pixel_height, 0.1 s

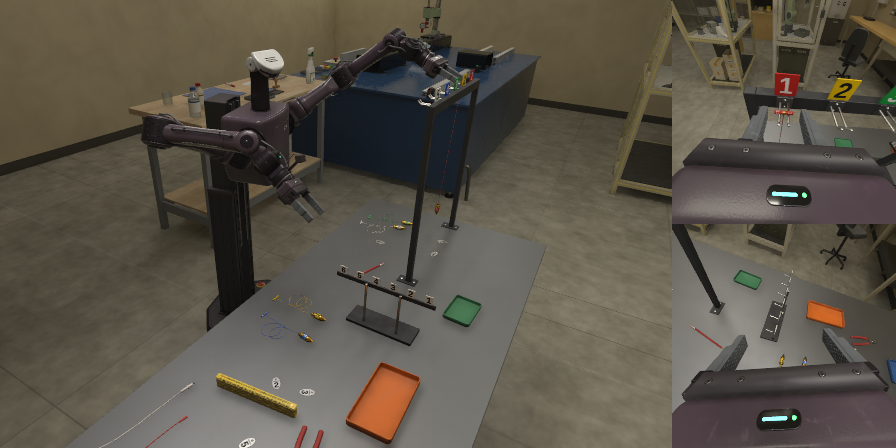R -43 641 1216, 70 61 -37, -24 -28 -93, 110. L 457 343 1749, 80 38 -47, -51 0 -86, 46. Base. Camera 979, 2 48 87, 100 -3 0

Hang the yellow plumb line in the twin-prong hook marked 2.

R313213338500500500500 L449076638 B500500500
